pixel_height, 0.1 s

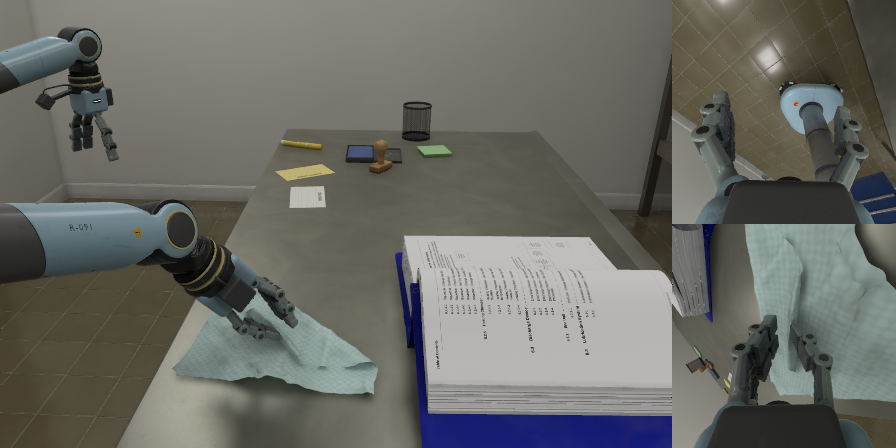R -80 452 690, 51 77 39, -61 64 -47, 16. L -515 386 1248, 0 100 0, 76 0 -65, 104. Camera 478, 0 40 92, 100 0 0

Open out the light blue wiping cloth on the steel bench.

R275321032500500501500 L097154093
